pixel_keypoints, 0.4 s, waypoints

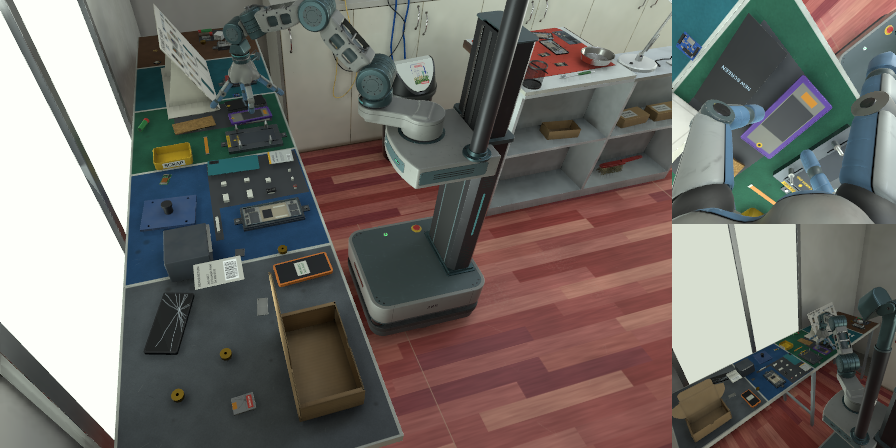R -318 -440 1651, 0 70 71, 35 67 -66, 75, tips 0 -47 157, 124 0 138, 0 47 158, -124 0 138. Base. Camera 933, 0 -70 -71

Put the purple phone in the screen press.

R408285515410320516417342512t500500500i500500499m500500500r500500499
